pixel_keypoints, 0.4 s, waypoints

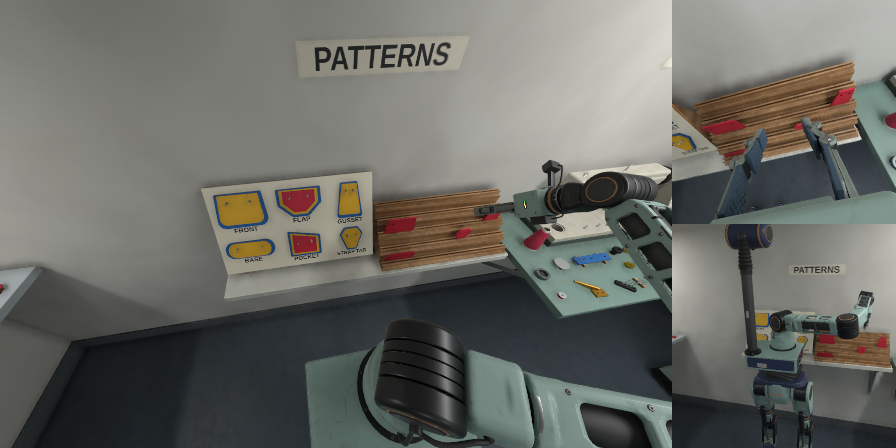R 471 -43 679, -12 5 99, 98 -13 12, 61. Base. Head -10 48. Camera 772, 0 -67 -74

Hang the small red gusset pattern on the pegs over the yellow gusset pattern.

R719474607669479590690474589 B500500500
